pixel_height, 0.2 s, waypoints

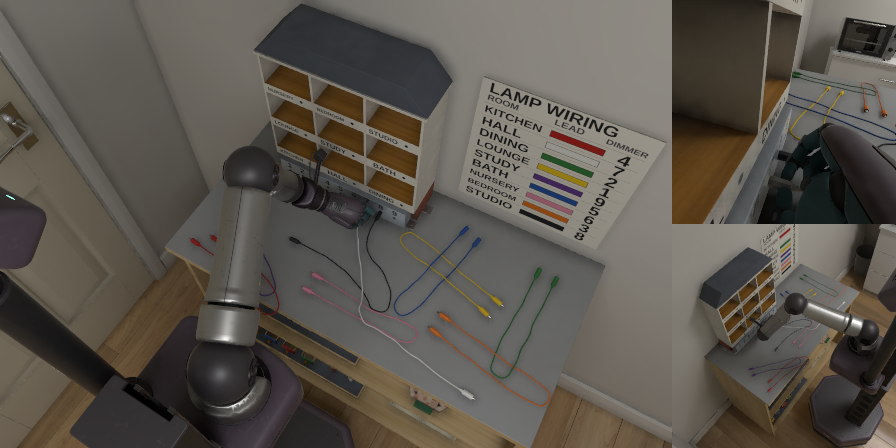R 14 1307 841, 43 84 31, 81 -21 -55, 1, tips 16 35 105, 19 57 108, 7 45 62, -10 43 56, -22 42 51. Base. Camera 1327, -4 85 52, 100 5 0

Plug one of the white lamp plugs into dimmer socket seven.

R364211025500500500506t501494500i499506500m500500501r500500501l500500500 B500500500
